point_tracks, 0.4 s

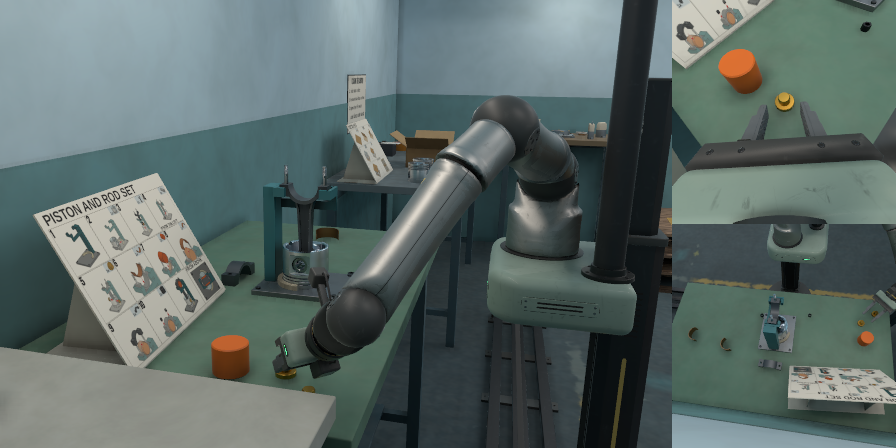R -64 216 985, -40 43 81, 86 -11 49, 46. Camera 1269, 1 -97 -24
0: (323.9, 338.4, 0.889)
1: (275.2, 364.3, 0.969)
2: (312.6, 355.4, 1.002)

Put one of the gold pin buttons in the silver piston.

0: (314.0, 346.4, 0.919)
1: (268.2, 370.3, 1.001)
2: (304.9, 361.3, 1.033)
